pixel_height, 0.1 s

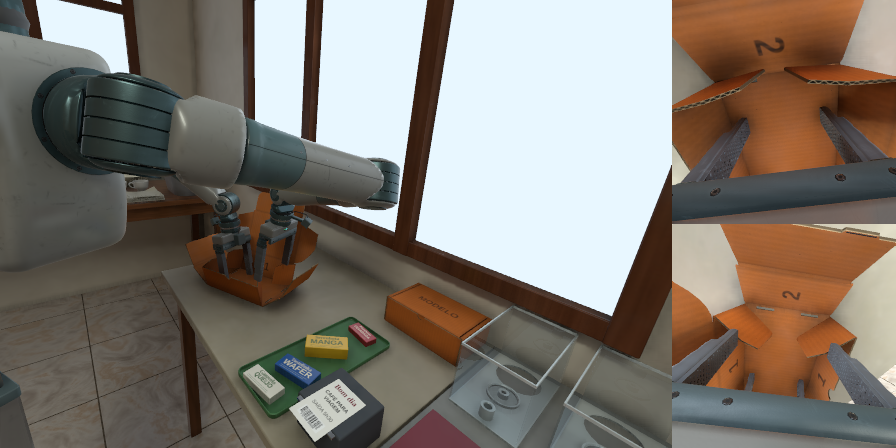R -169 463 929, -14 99 9, -46 1 -89, 128. L -299 539 997, 16 98 -8, 46 0 89, 100. Base. Camera 556, 2 31 95, 100 -7 0

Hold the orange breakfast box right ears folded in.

R272271080499500499501 L237280003500500500500 B500500500
